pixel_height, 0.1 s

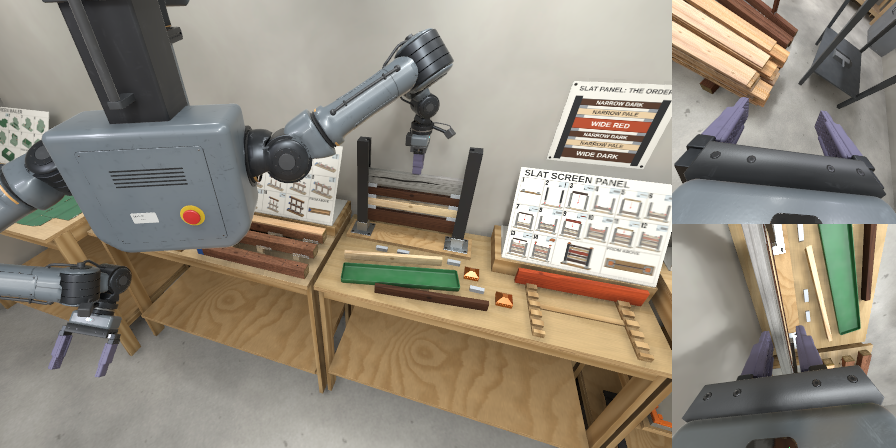R 255 522 1034, 1 100 0, -34 0 -94, 34. L -624 709 448, -19 59 -79, -97 -22 7, 94. Base. Camera 840, -2 58 81, 100 4 0

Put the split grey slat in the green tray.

R414167308500500500500 L078366131 B500500500
